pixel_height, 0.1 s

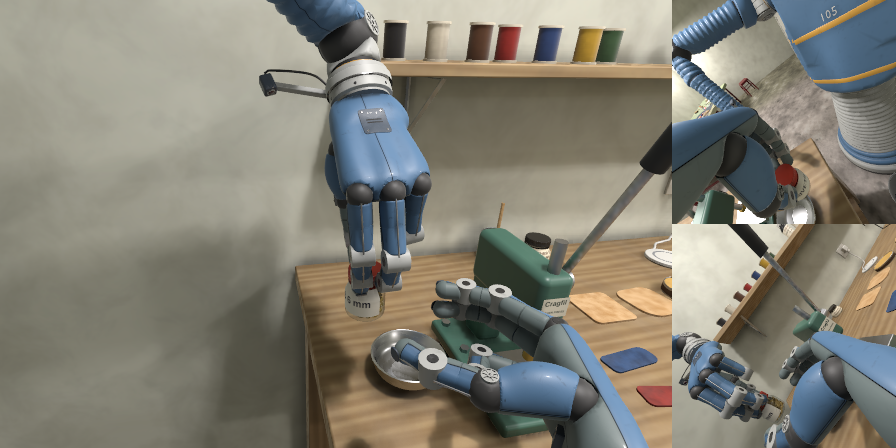R 124 300 387, -83 0 55, 55 1 83, 94, tips 26 15 198, 42 135 200, 11 135 199, -19 64 106. L 45 266 470, 7 100 3, -24 -1 97, 36, tips 27 -43 198, 42 -105 200, 11 -105 199, -19 -69 90. Camera 480, 1 40 92, 100 -2 0

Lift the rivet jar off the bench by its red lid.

R434325180500500500501t500500500i500500500m500500500r500500500 L376266230499530501485t505469491i498515496m499516494r500499499
